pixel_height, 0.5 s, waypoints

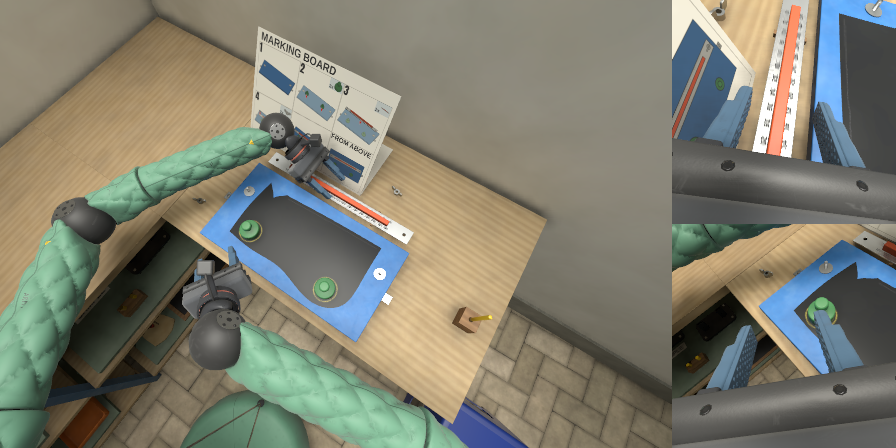R -263 618 152, -35 57 75, 91 0 42, 55. L -24 761 395, 68 58 -45, -55 0 -83, 58. Camera 820, -2 94 35, 100 2 0

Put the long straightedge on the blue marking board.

R216258202 L336191032500500501489
